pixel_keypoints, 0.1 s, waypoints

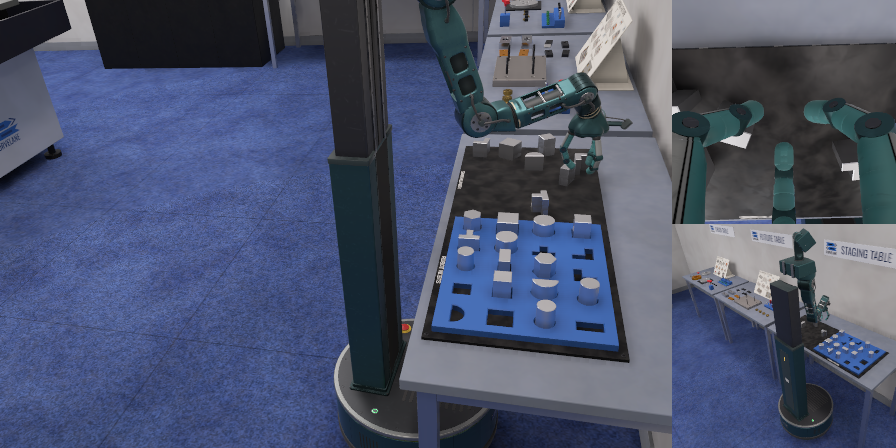R 675 -163 1678, 9 86 50, -73 40 -56, 42, tips 0 -29 153, 25 15 153, -25 14 152. Base. Camera 1708, -10 -85 -51

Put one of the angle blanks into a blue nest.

R750333534748387533741399534t500500499i499500500m500500500 B501500500
